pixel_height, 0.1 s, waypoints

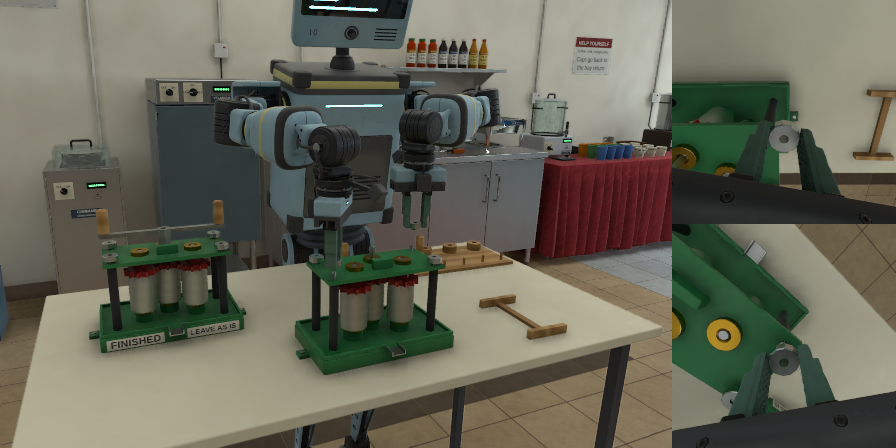R 0 325 935, 0 100 0, -21 0 -98, 28. L 179 309 1140, 0 100 0, 99 0 17, 28. Base. Camera 540, 0 27 96, 100 -1 0

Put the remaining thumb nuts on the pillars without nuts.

R332257216500501500472 L413223233499492500473 B500500500
